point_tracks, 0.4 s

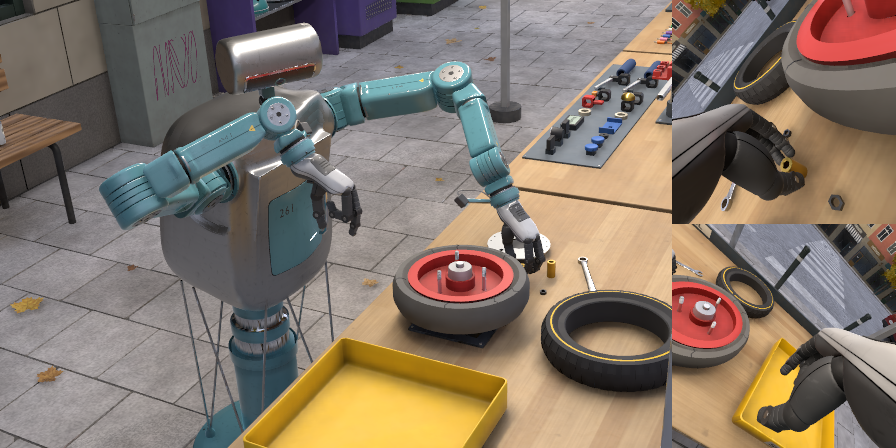R 2 2 1697, 7 89 44, 83 19 -52, 32, tips 16 15 125, 15 79 126, 6 44 74. L 392 91 1992, 8 90 44, -60 -31 74, 21, tips 15 -27 125, 21 -64 125, 4 -64 125. Base. Camera 1020, -8 -90 -44
0: (331.1, 163.0, 1.643)
1: (324.3, 221.4, 1.710)
2: (348.2, 226.9, 1.683)
3: (0.016, 0.015, 0.125)
4: (0.015, 0.079, 0.126)
5: (0.006, 0.044, 0.074)
10: (520.1, 214.9, 1.939)
11: (512.5, 262.4, 2.007)
12: (526.9, 269.0, 1.977)
13: (0.015, -0.027, 0.125)
14: (0.021, -0.064, 0.125)
15: (0.004, -0.064, 0.125)
base: (0.000, 0.000, 0.000)

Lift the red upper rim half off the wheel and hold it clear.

0: (331.1, 163.0, 1.643)
1: (324.3, 221.4, 1.710)
2: (348.3, 226.9, 1.683)
5: (0.006, 0.043, 0.074)
10: (520.1, 213.8, 1.938)
11: (510.6, 260.5, 2.010)
12: (528.9, 268.9, 1.971)
13: (0.015, -0.022, 0.124)
14: (0.021, -0.072, 0.125)
15: (0.004, -0.072, 0.125)
